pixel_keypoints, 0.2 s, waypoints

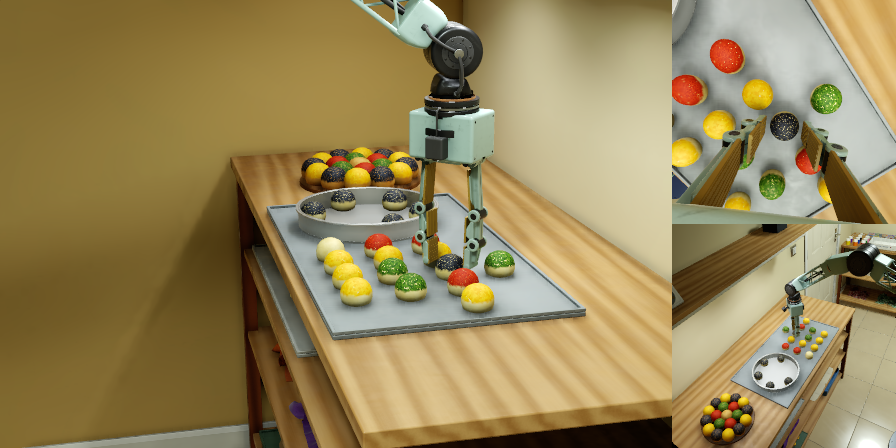R 193 45 1889, 2 96 28, 83 14 -54, 63. Base. Camera 630, -2 -96 -28

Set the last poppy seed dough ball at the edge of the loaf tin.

R612448502591545502634556502 B500500500
